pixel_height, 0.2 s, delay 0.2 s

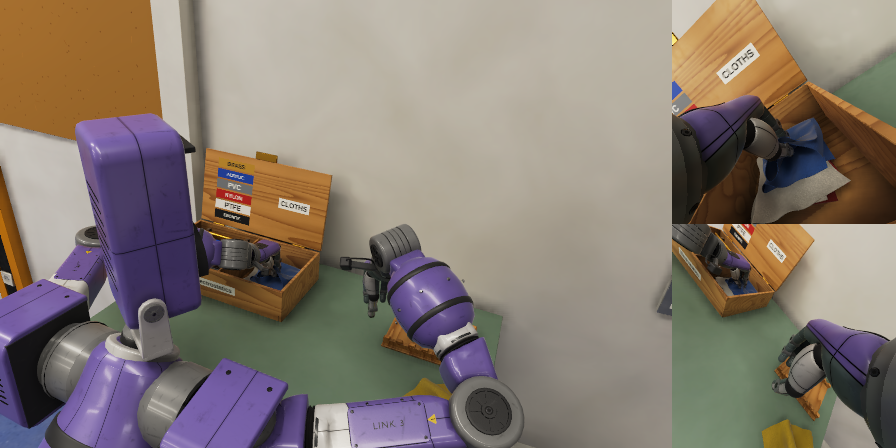R 109 585 786, 0 100 -1, -1 1 100, 30, tips 15 24 124, 21 69 126, 4 69 125, -13 70 122. L -126 730 1113, 15 92 35, -36 39 -85, 0, tips 16 -39 125, 21 -52 126, 3 -51 126, -13 -47 122. Base. Camera 787, 3 46 89, 100 -6 0

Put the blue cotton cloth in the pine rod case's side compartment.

R370303202500500500501t500500500 L274270056500500500500t501486496i499509497m501505498r500500500
